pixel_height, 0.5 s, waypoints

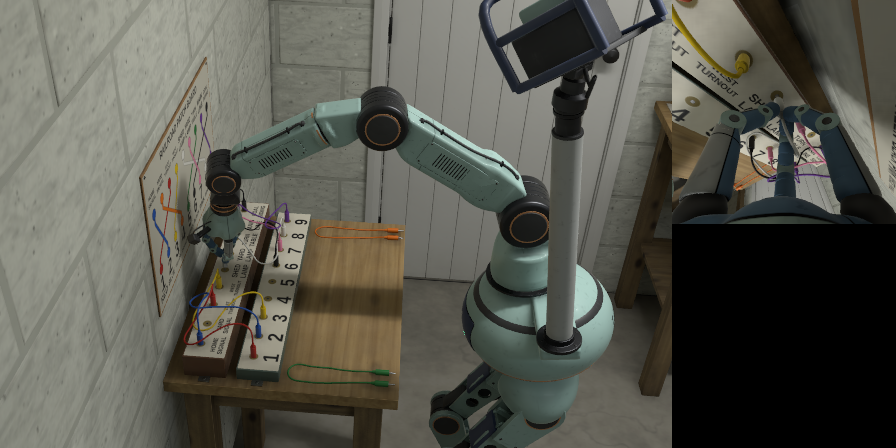R -238 1137 1499, -8 98 19, -33 -21 92, 3, tips 0 -14 148, 6 4 145, -5 6 146. Base. Camera 1239, 1 57 82, 100 -2 0

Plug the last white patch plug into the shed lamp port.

R223256093500500500497t500517492i487492491m514488490 B500500500
